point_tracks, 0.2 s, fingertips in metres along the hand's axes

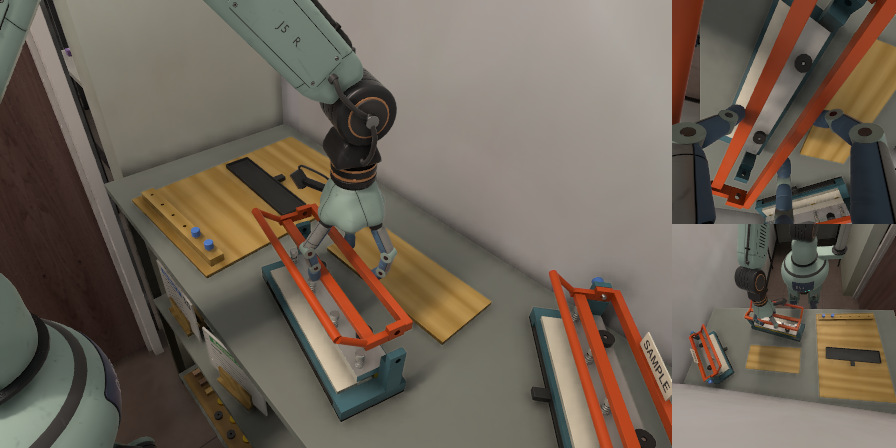R 20 55 684, -2 77 63, 89 -28 36, 79, tips 0 -56 147, 37 20 146, -38 22 146. Base. Camera 614, 3 -78 -63
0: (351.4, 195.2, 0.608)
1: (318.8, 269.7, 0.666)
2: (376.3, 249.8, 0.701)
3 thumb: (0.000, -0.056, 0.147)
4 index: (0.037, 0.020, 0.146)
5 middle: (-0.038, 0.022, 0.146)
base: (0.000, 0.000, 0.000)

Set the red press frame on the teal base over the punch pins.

0: (351.0, 201.8, 0.615)
1: (323.3, 273.2, 0.676)
2: (371.6, 256.6, 0.705)
3 thumb: (0.000, -0.034, 0.144)
4 index: (0.026, 0.005, 0.142)
5 middle: (-0.027, 0.006, 0.142)
